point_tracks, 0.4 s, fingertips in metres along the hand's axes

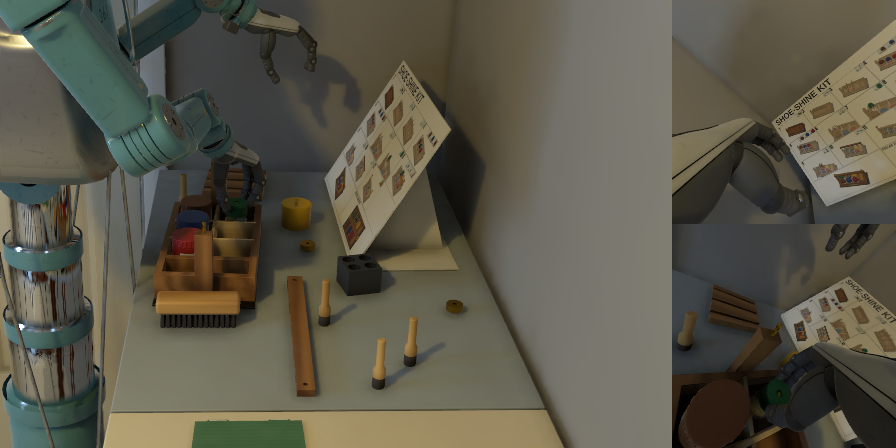R -181 -40 1819, -6 90 43, 71 -27 66, 31, tips 15 25 124, 24 71 125, 7 70 125. L -84 -296 1931, 23 84 50, -90 37 -22, 55, tips 16 -11 124, 24 -82 125, 6 -81 125. Base. Camera 800, 5 -91 -41
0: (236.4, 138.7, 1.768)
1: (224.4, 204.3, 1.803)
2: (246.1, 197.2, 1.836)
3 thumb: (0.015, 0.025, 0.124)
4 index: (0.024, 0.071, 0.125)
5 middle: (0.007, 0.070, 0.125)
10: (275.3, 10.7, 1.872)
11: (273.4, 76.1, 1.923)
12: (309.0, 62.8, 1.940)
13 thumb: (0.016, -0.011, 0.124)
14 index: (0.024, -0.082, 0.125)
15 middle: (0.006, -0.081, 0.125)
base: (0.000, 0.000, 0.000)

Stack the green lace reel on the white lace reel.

0: (236.3, 142.8, 1.771)
1: (223.7, 208.4, 1.805)
2: (246.5, 200.8, 1.840)
3 thumb: (0.015, 0.024, 0.124)
4 index: (0.024, 0.073, 0.125)
5 middle: (0.007, 0.071, 0.125)
10: (275.2, 10.7, 1.872)
11: (273.3, 76.1, 1.923)
12: (308.9, 62.8, 1.940)
13 thumb: (0.015, -0.012, 0.124)
14 index: (0.023, -0.082, 0.125)
